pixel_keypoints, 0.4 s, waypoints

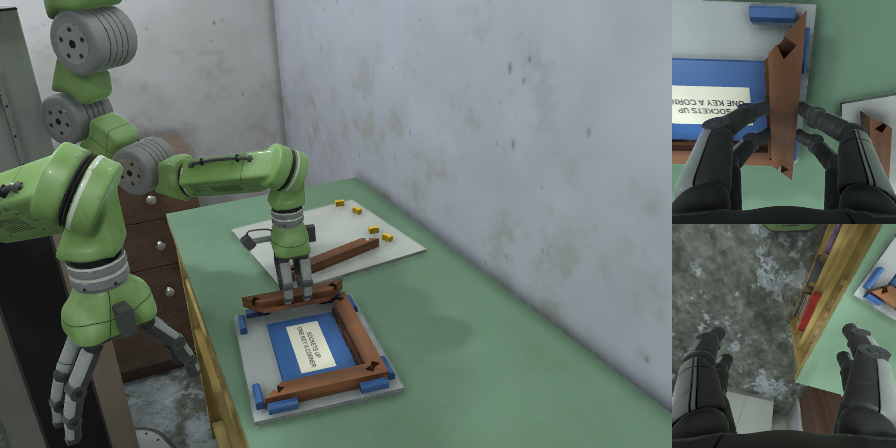R -241 194 680, 5 91 42, 73 -32 61, 126, tips 18 -74 147, 18 74 147, -18 74 147, -18 -74 147. L -81 132 1141, 5 91 42, -26 -39 88, 24, tips 18 20 146, 18 -20 146, -18 -20 146, -18 20 146. Base. Camera 653, -5 -91 -42

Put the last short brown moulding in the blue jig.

R272616500232796500349703500 L454526503458603497460613509t500480491i500531485m500530486r500470486 B500500500
